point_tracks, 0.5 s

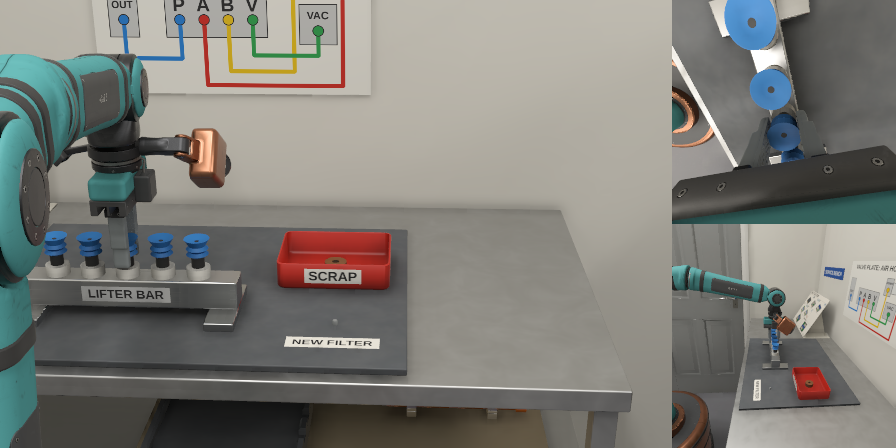R -279 38 1290, 1 93 38, 7 -38 92, 31. Camera 616, -1 -93 -38
0: (116.4, 165.8, 1.245)
1: (120.0, 259.1, 1.266)
2: (130.4, 243.5, 1.314)

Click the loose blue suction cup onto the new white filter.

0: (116.1, 166.1, 1.245)
1: (115.9, 265.0, 1.250)
2: (133.6, 238.8, 1.330)
